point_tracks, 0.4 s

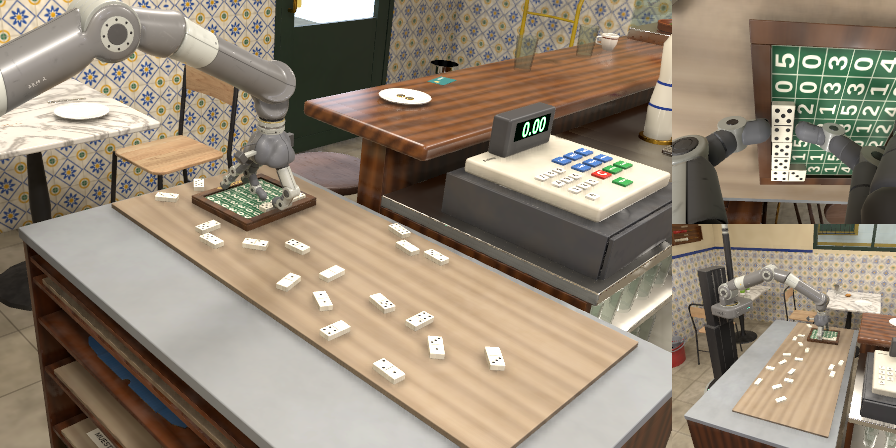R -152 -51 1656, -6 87 48, -73 -37 57, 25, tips 0 -26 158, 30 121 160, 0 22 160, -30 117 163. Base. Camera 738, 7 -90 -44
0: (269.5, 152.2, 1.598)
1: (275.2, 204.1, 1.643)
2: (261.9, 197.2, 1.669)
3: (0.000, -0.026, 0.158)
4: (0.030, 0.121, 0.160)
5: (0.000, 0.022, 0.160)
6: (-0.030, 0.117, 0.163)
base: (0.000, 0.000, 0.000)

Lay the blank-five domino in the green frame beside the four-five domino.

0: (284.4, 154.6, 1.545)
1: (289.0, 209.7, 1.582)
2: (278.2, 200.4, 1.620)
3: (0.000, -0.028, 0.158)
4: (0.030, 0.124, 0.158)
5: (0.000, 0.026, 0.160)
6: (-0.030, 0.124, 0.158)
